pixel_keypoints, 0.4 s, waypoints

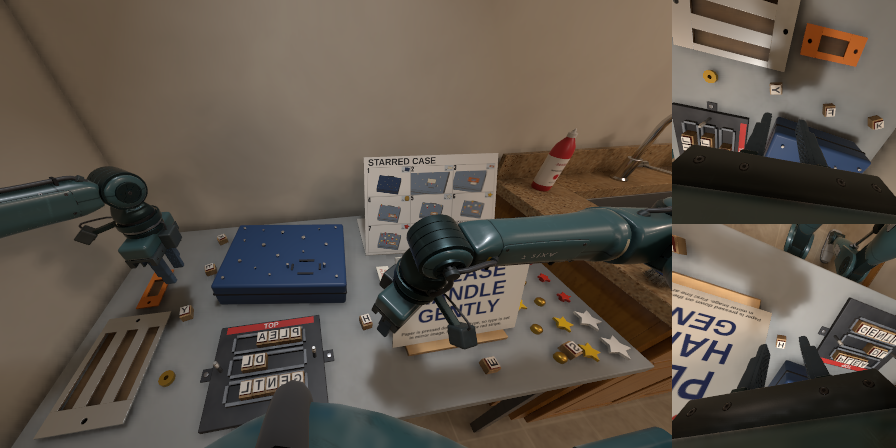R 104 174 431, -9 71 70, -76 41 -51, 42. L -358 102 521, 1 78 63, -15 -62 77, 35. Base. Camera 550, 0 -78 -62

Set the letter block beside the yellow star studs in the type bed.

R648599515635648478603652542 L310506500342554500333582500 B500500500
